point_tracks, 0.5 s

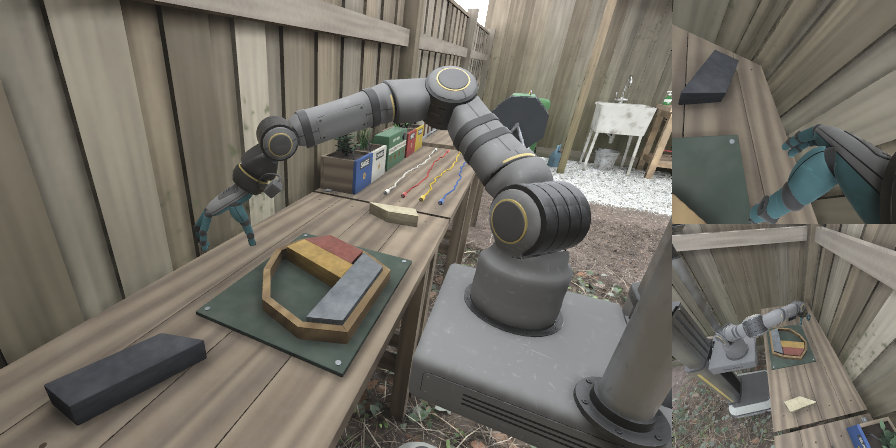R -203 35 656, 1 90 43, -99 7 -12, 74, tips 13 -4 105, 18 82 105, 3 82 105. Base. Camera 1260, 3 -91 -42
0: (217.4, 180.6, 0.604)
1: (252.6, 239.6, 0.662)
2: (201.5, 243.3, 0.651)
3: (0.013, -0.004, 0.105)
4: (0.018, 0.082, 0.105)
5: (0.003, 0.082, 0.105)
base: (0.000, 0.000, 0.000)

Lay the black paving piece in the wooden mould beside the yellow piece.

0: (144.9, 206.9, 0.491)
1: (182.7, 286.6, 0.524)
2: (139.4, 270.8, 0.559)
